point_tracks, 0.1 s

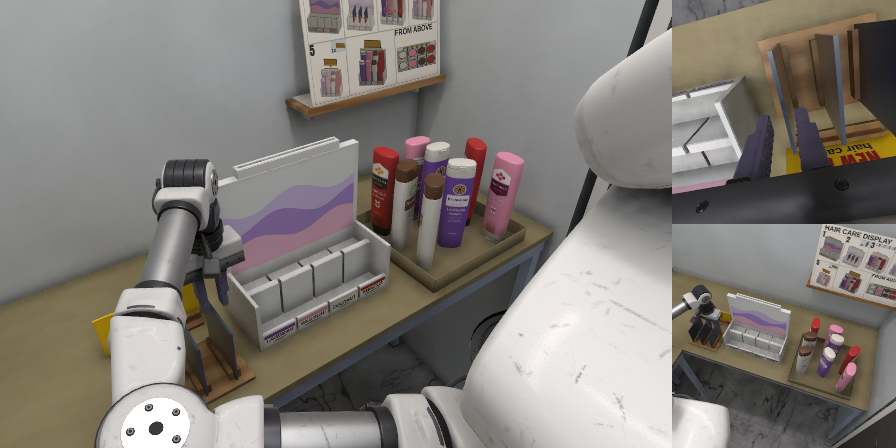R -202 128 792, 1 83 56, -80 34 -49, 22. Base. Camera 701, 0 -82 -57
0: (201.1, 241.7, 0.725)
1: (224.4, 294.9, 0.802)
2: (200.9, 305.4, 0.782)
base: (0.000, 0.000, 0.000)

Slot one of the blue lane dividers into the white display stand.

0: (202.7, 245.9, 0.726)
1: (225.7, 298.1, 0.804)
2: (202.3, 308.7, 0.784)
